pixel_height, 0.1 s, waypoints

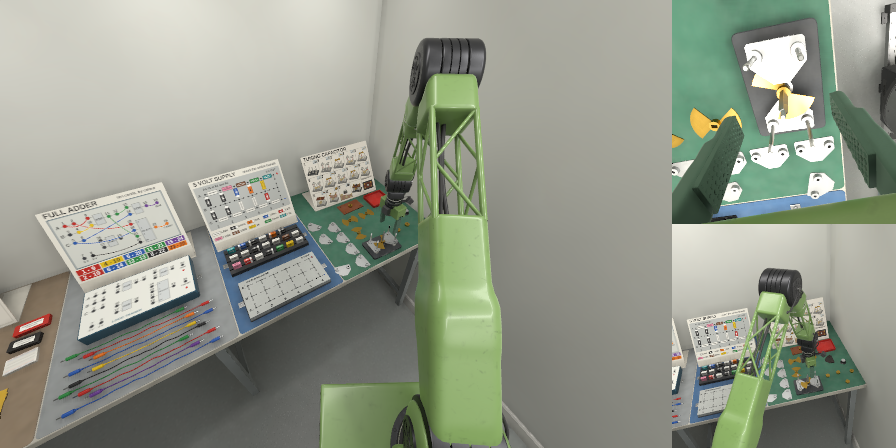R 238 783 812, 0 100 1, 54 1 -84, 76. Base. Head -1 44. Camera 920, 0 69 73, 100 0 0

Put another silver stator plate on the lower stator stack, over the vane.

R378230135499466499500 B500500500 E499500
